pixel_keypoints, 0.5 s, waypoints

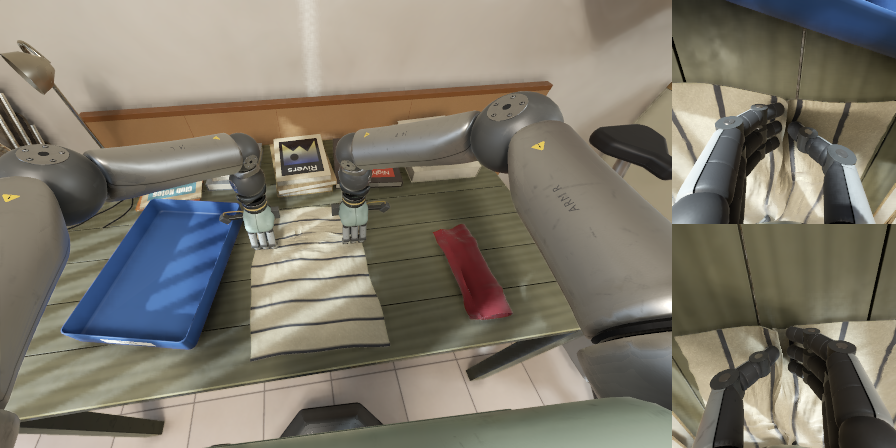R 46 31 806, 1 63 78, 12 77 -62, 8, tips 0 -14 144, 23 11 146, 0 11 146, -23 11 146. L -201 48 791, -1 64 77, -12 -76 63, 5, tips 0 14 145, 23 -9 146, 0 -10 147, -23 -11 146. Base. Camera 664, 0 -63 -78

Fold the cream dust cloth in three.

R516477499514514495515521502t500505501i500492500m500492501r500492501 L423487498432525494432531500t500501500i500508500m500509499r500509500 B500500500
